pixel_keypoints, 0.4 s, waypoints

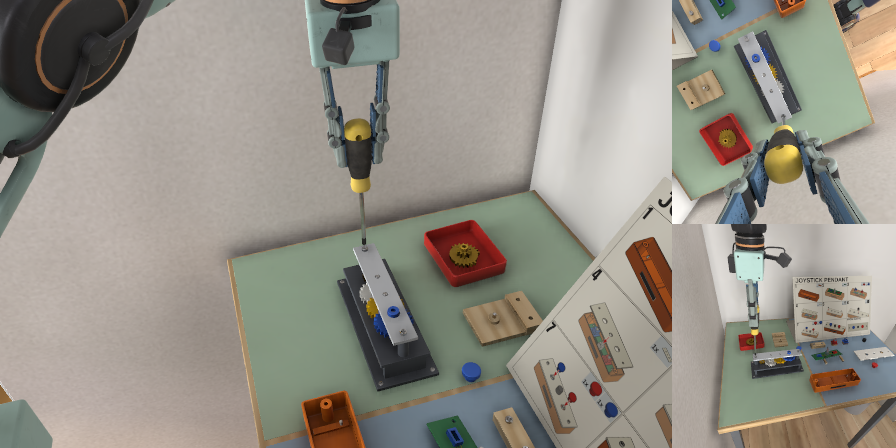R 28 -97 737, 7 76 65, -99 11 -2, 31. Base. Camera 652, -7 -76 -64

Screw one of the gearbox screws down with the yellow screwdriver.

R518247500533370518513396483
